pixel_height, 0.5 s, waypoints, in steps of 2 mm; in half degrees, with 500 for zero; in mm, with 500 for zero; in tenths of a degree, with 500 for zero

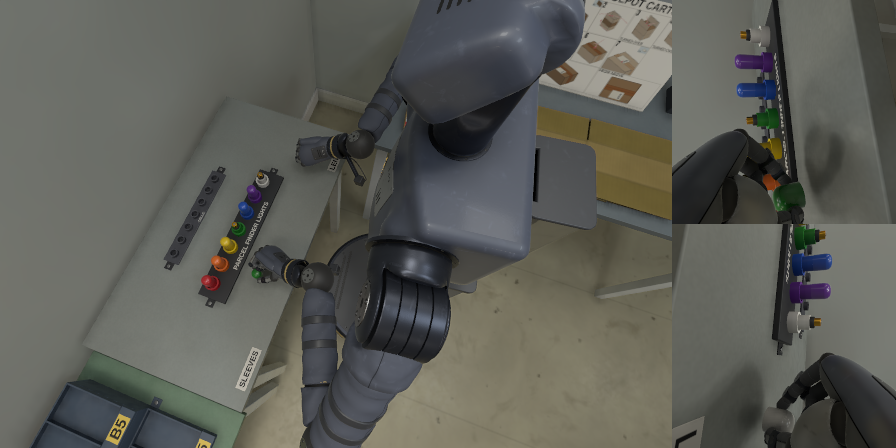R -89 882 547, -33 70 63, -90 -3 -43, 10, tips 16 29 125, 16 63 125, 7 45 62, -10 43 56, -22 42 51. L -201 881 182, -66 69 -28, 41 2 -91, 12, tips 15 -27 124, 16 -63 126, 7 -45 63, -11 -43 56, -22 -42 51. Base. Camera 1777, 0 94 34, 100 0 0

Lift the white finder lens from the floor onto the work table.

R304154439500500500490t501512497i502489496m500500500r500499500l500500500 L259272440500500500488t501488497i501511497m500500500r500501500l501501500 B500500500
